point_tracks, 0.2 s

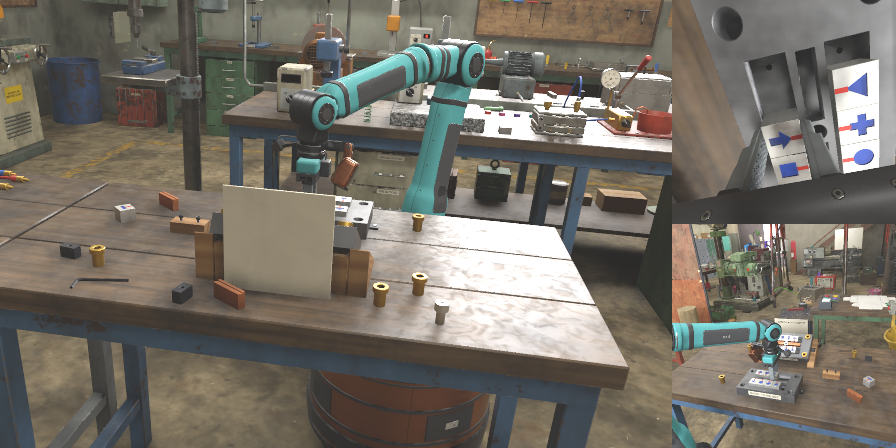R -63 -43 1396, -5 93 36, 15 -35 93, 35. Base. Camera 524, 5 -93 -36
0: (310.3, 155.0, 1.353)
1: (306.0, 208.5, 1.370)
2: (310.5, 201.0, 1.421)
base: (0.000, 0.000, 0.000)

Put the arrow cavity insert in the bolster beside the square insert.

0: (310.7, 155.6, 1.352)
1: (305.8, 209.8, 1.366)
2: (311.0, 200.7, 1.426)
